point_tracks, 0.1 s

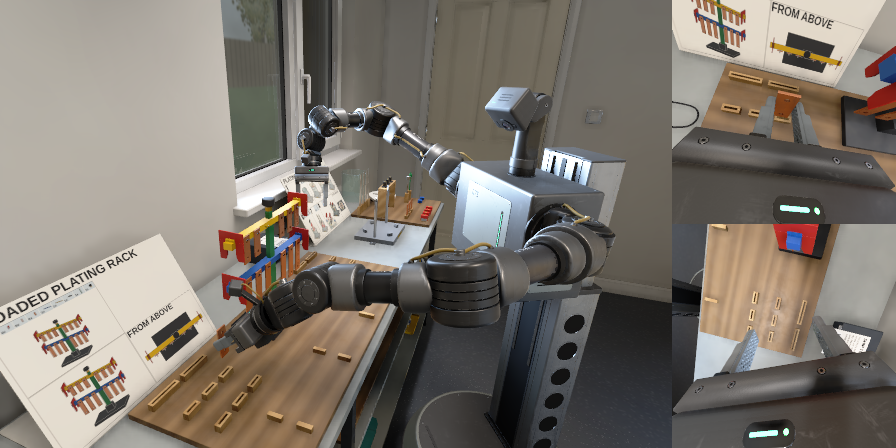R -80 -70 1317, 1 100 -3, -100 1 -7, 76. L -232 242 829, -74 47 49, 36 -33 87, 24. Base. Camera 654, 1 -93 -36
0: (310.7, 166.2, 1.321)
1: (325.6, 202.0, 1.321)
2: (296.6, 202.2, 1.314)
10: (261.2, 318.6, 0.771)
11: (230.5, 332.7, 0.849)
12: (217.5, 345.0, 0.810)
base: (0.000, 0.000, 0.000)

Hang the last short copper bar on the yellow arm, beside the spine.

0: (310.6, 166.2, 1.321)
1: (325.5, 202.0, 1.321)
2: (296.5, 202.2, 1.314)
10: (275.9, 289.0, 0.798)
11: (244.2, 311.3, 0.865)
12: (238.8, 316.3, 0.848)
